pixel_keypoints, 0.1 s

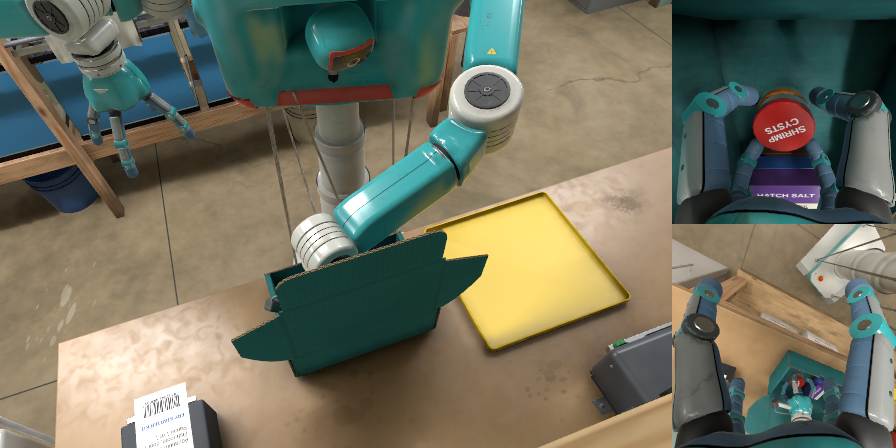R -300 -137 716, 7 59 80, 100 -5 -4, 126, tips 0 -73 123, 72 0 123, 0 72 123, -72 0 123. L -2 158 774, 6 59 80, -89 -33 31, 63, tips 0 38 122, 38 0 123, 0 -38 123, -38 0 123. Base. Camera 753, -7 -59 -80

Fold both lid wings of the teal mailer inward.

R275277486267387480352366496t500512500i488500500m500488500r512500500 L492577480473616484521648481t500500500i501500500m500500500r500500500 B500500500
